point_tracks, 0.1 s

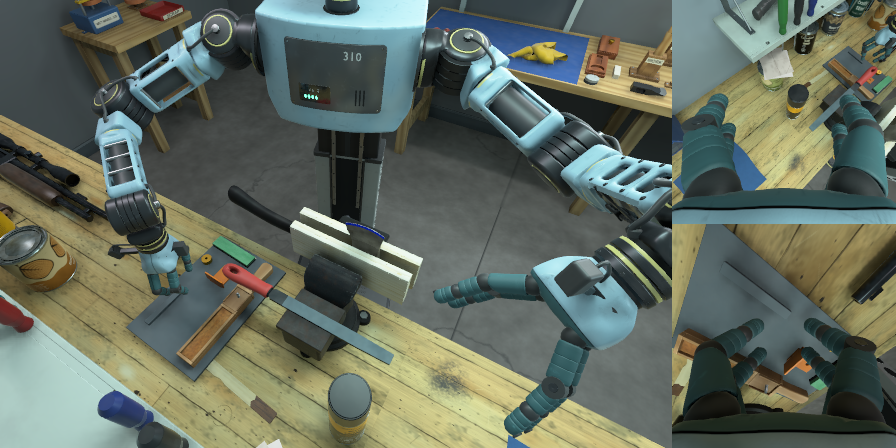R -350 121 786, 0 64 77, -10 -76 64, 40, tips 19 -28 131, 19 28 131, -19 28 131, -19 -29 131. L 152 131 365, -71 60 38, -31 -74 60, 112, tips 19 66 131, 19 -66 131, -19 -66 131, -19 66 131. Base. Camera 753, 0 -64 -77
0: (155.2, 245.7, 0.693)
1: (173.9, 289.9, 0.766)
2: (179.0, 266.3, 0.805)
3: (0.019, -0.028, 0.131)
4: (0.019, 0.028, 0.131)
5: (-0.019, 0.028, 0.131)
6: (-0.019, -0.029, 0.131)
10: (599.2, 288.8, 0.319)
11: (451.5, 295.7, 0.404)
12: (524.0, 419.8, 0.325)
13: (0.019, 0.066, 0.131)
14: (0.019, -0.066, 0.131)
15: (-0.019, -0.066, 0.131)
16: (-0.019, 0.066, 0.131)
base: (0.000, 0.000, 0.000)

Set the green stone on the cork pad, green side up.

0: (163.6, 234.2, 0.712)
1: (177.9, 278.8, 0.785)
2: (188.6, 254.7, 0.825)
3: (0.019, -0.030, 0.131)
4: (0.019, 0.030, 0.131)
5: (-0.019, 0.031, 0.131)
10: (599.0, 288.7, 0.320)
11: (451.4, 295.7, 0.404)
12: (524.0, 419.7, 0.325)
